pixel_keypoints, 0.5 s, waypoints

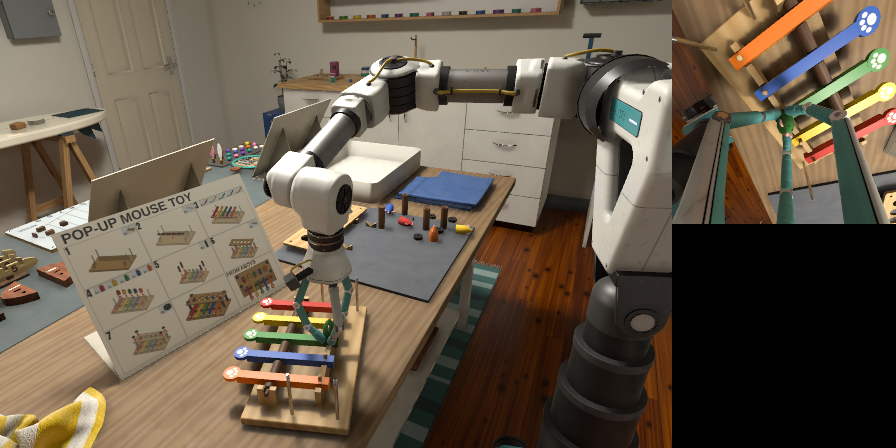R -13 210 819, 2 88 48, -32 -45 84, 17, tips 0 -11 196, 12 0 197, -14 14 198. Base. Camera 612, -4 -90 -44

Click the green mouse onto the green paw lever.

R489585500496677491487650507t500490501i508512501m492500500 B500501500
